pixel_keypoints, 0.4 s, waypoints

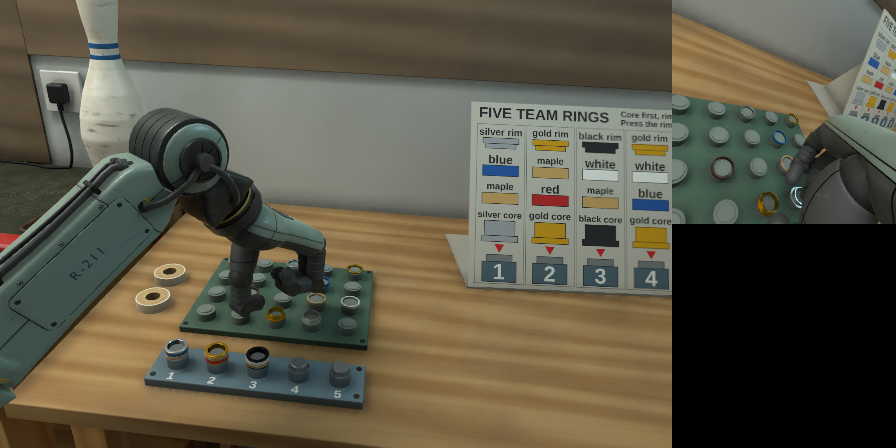R -77 103 636, -4 91 42, 73 -26 64, 20, tips 23 29 129, 23 83 131, 8 52 90, -13 48 80. Camera 414, 4 -90 -42

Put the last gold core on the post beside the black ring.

R441500515432630518453614513t500500500i500501499m500500500r500500500
